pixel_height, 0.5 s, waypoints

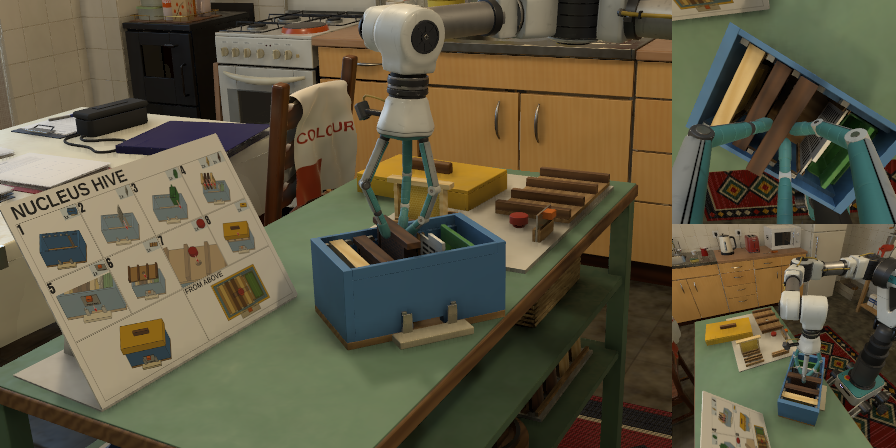R 71 485 1323, -8 100 -4, 94 9 34, 18, tips 0 -21 201, 10 8 199, -10 8 199. Base. Camera 631, -2 34 94, 100 5 0

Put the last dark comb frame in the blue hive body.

R400243120500500500485t500522493i494485495m506484495 B500500500
